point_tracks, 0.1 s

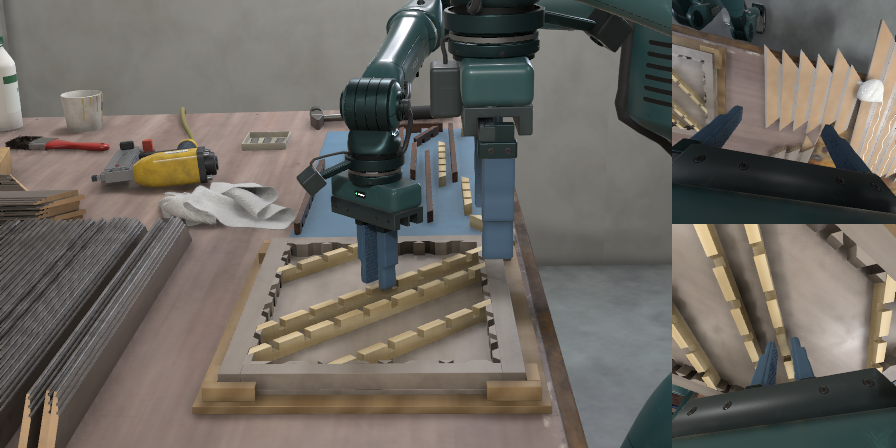R 51 61 1349, 4 95 31, -65 -21 73, 20. L 116 -7 828, 4 95 31, -8 31 -95, 110. Base. Camera 516, -4 -95 -30
0: (374.3, 178.0, 1.312)
1: (388.8, 278.0, 1.335)
2: (366.1, 269.9, 1.364)
10: (492.6, 51.8, 0.791)
11: (497.1, 242.7, 0.766)
12: (487.0, 188.6, 0.889)
base: (0.000, 0.000, 0.000)

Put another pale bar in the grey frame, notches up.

0: (374.8, 141.7, 1.323)
1: (390.5, 241.6, 1.345)
2: (365.3, 234.2, 1.375)
10: (492.8, 51.5, 0.791)
11: (497.2, 242.4, 0.767)
12: (487.2, 188.4, 0.890)
